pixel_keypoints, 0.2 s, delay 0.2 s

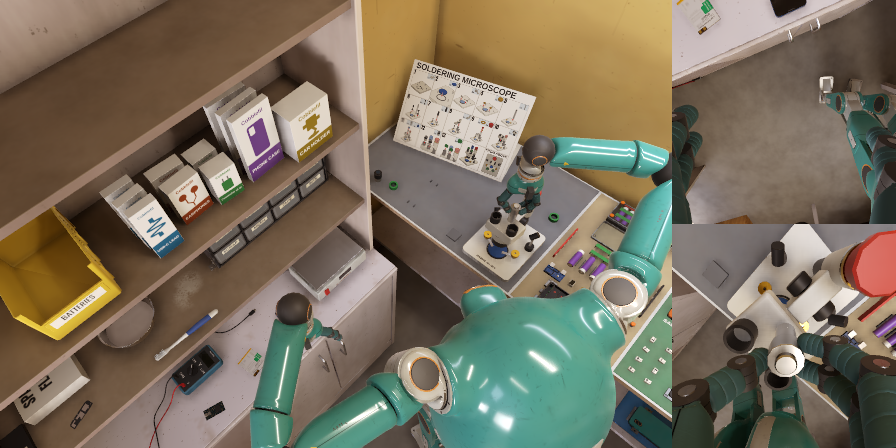R 495 -44 1317, 8 55 83, 100 -7 -5, 18, tips 0 -18 145, 12 18 146, -12 15 146. L -65 304 1181, 9 54 83, 94 -33 11, 126, tips 0 75 145, 12 -74 147, -12 -74 147. Base. Camera 1350, -9 -54 -84

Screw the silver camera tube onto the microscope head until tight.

R689433501674471504681478497t500524488i500481492m500483492 L466656500 B500500500
